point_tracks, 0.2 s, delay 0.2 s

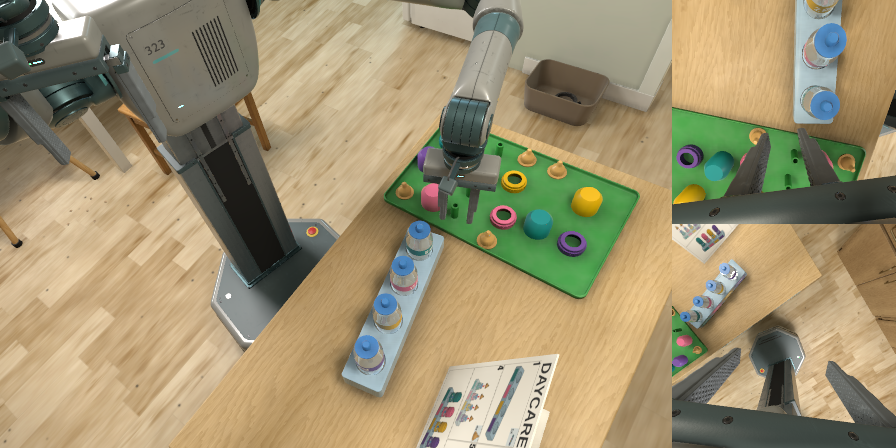R -310 -113 682, 15 55 82, -98 22 3, 128. L 245 -21 1009, 14 55 82, -95 -16 27, 42. Base. Camera 998, -14 -55 -82
0: (56.1, 70.7, 0.584)
1: (161.2, 128.8, 0.680)
2: (57.6, 152.9, 0.684)
10: (459.5, 175.7, 0.910)
11: (440.4, 210.5, 1.018)
12: (471.3, 215.3, 1.001)
base: (0.000, 0.000, 0.000)

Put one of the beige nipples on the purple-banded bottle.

0: (56.2, 70.6, 0.584)
1: (161.2, 128.7, 0.680)
2: (57.6, 152.8, 0.684)
10: (486.5, 180.0, 0.939)
11: (466.8, 209.7, 1.050)
12: (494.3, 221.9, 1.024)
